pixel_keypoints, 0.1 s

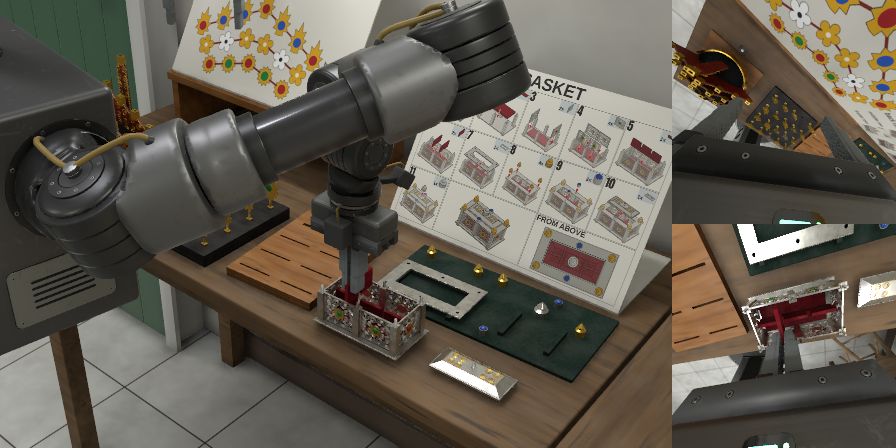R 23 78 1218, 0 85 52, 79 32 -52, 4. L -225 -351 1525, 0 85 52, 98 10 -17, 110. Base. Camera 788, 1 -85 -52

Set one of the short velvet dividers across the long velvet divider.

R517477503510585502522593504 L363113500 B500500500
